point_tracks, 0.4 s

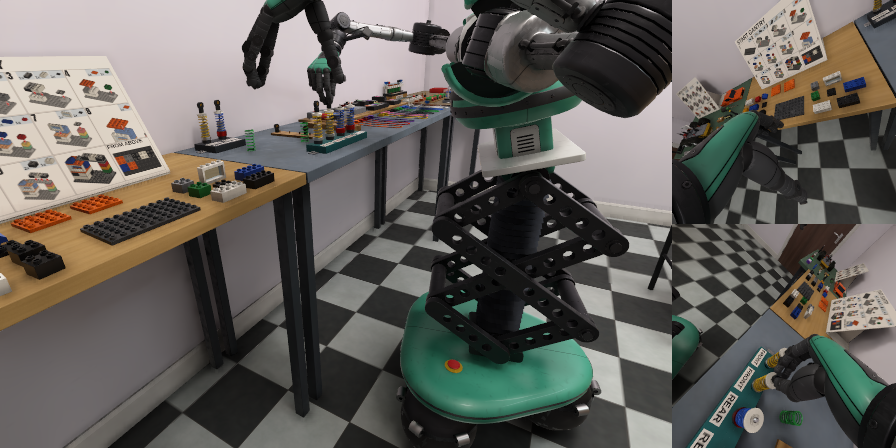R -21 -365 1068, 4 91 42, -45 39 -80, 3, tips 15 39 124, 24 57 125, 7 56 126, -10 40 64, -21 40 57. L -54 -211 522, 4 91 42, 99 1 -12, 96, tips 15 12 123, 21 -106 124, 4 -106 125, -13 -107 122, -28 -104 102. Base. Camera 1042, -3 -91 -41
0: (325.9, 53.1, 1.018)
1: (329.8, 97.8, 1.077)
2: (326.1, 98.7, 1.058)
3: (0.015, 0.039, 0.124)
4: (0.024, 0.057, 0.125)
5: (0.007, 0.056, 0.126)
6: (-0.010, 0.040, 0.064)
7: (-0.021, 0.040, 0.057)
10: (289.1, -24.3, 0.472)
11: (337.5, 73.8, 0.515)
12: (258.0, 77.2, 0.529)
13: (0.015, 0.012, 0.123)
14: (0.021, -0.106, 0.124)
15: (0.004, -0.106, 0.125)
16: (-0.013, -0.107, 0.122)
17: (-0.028, -0.104, 0.102)
base: (0.000, 0.000, 0.000)

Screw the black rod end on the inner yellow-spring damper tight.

0: (325.8, 53.1, 1.016)
1: (331.1, 98.2, 1.068)
2: (324.5, 98.7, 1.063)
3: (0.017, 0.054, 0.118)
4: (0.022, 0.050, 0.122)
5: (0.006, 0.048, 0.122)
6: (-0.010, 0.040, 0.060)
7: (-0.021, 0.040, 0.055)
10: (288.7, -24.0, 0.472)
11: (337.1, 74.1, 0.515)
12: (257.6, 77.5, 0.529)
